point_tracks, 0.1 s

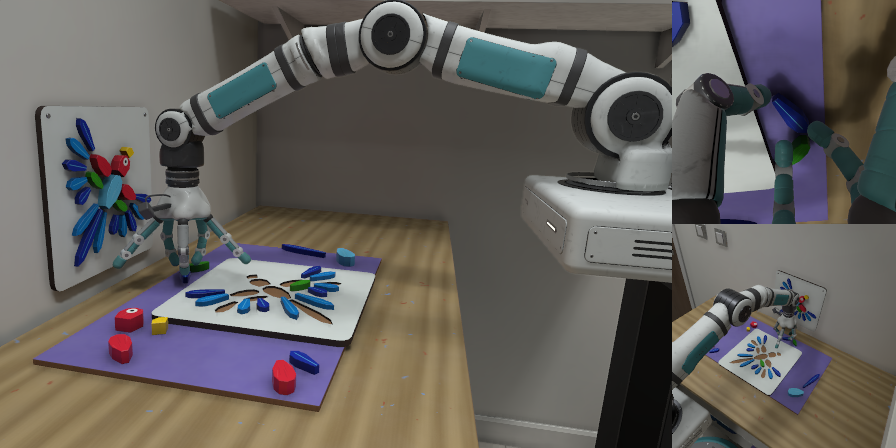R -288 73 961, -4 97 23, -25 -23 94, 47, tips 0 -31 146, 112 -37 129, 18 25 147, -19 26 146, -112 -37 130. Base. Camera 350, 5 -97 -23
0: (182.3, 199.5, 0.934)
1: (183.6, 266.7, 0.930)
2: (184.7, 256.2, 0.993)
3: (0.000, -0.031, 0.146)
4: (0.112, -0.037, 0.129)
5: (0.018, 0.025, 0.147)
6: (-0.019, 0.026, 0.146)
7: (-0.112, -0.037, 0.130)
base: (0.000, 0.000, 0.000)

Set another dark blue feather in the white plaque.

0: (182.2, 201.9, 0.940)
1: (182.9, 268.7, 0.936)
2: (184.2, 258.1, 0.999)
3: (0.000, -0.032, 0.146)
7: (-0.113, -0.037, 0.130)
